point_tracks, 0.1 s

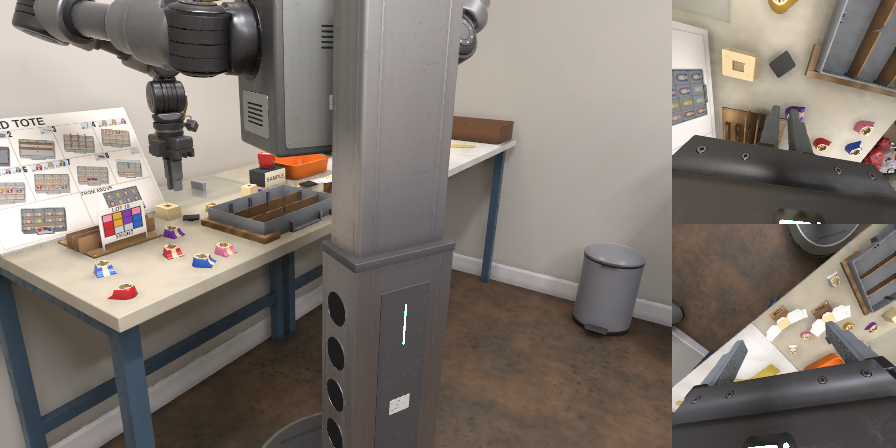R 169 -384 1428, -1 94 33, -87 15 -47, 110. L -391 -95 1207, -1 94 33, 81 20 -55, 13. Base. Camera 425, 1 -94 -33
0: (396.1, 44.7, 1.388)
1: (411.8, 88.5, 1.458)
2: (375.0, 89.7, 1.397)
10: (168.9, 134.4, 1.167)
11: (178.2, 185.1, 1.198)
12: (169.6, 182.9, 1.216)
base: (0.000, 0.000, 0.000)

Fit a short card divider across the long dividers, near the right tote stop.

0: (396.2, 44.7, 1.388)
1: (411.9, 88.5, 1.459)
2: (375.2, 89.8, 1.397)
10: (142.6, 135.4, 1.139)
11: (152.7, 187.3, 1.170)
12: (144.3, 185.1, 1.187)
